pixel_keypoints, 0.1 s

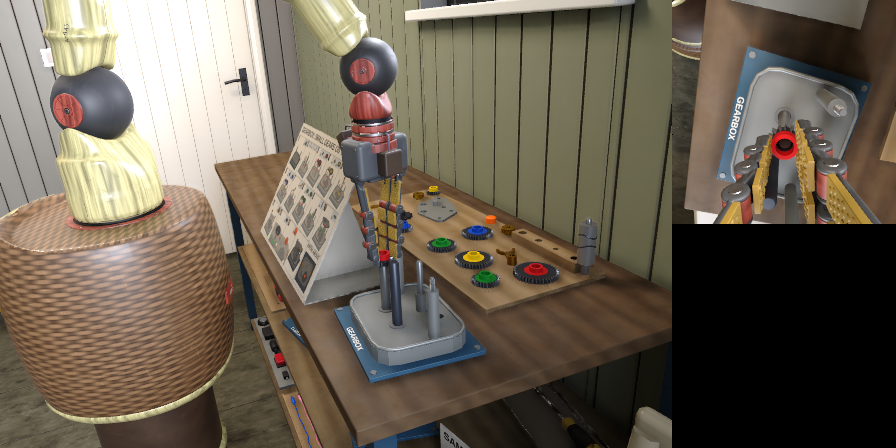R 72 36 846, 10 93 36, 83 -27 48, 21. Base. Camera 494, -10 -93 -36

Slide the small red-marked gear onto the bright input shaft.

R538433505535542507551534502 B500500500
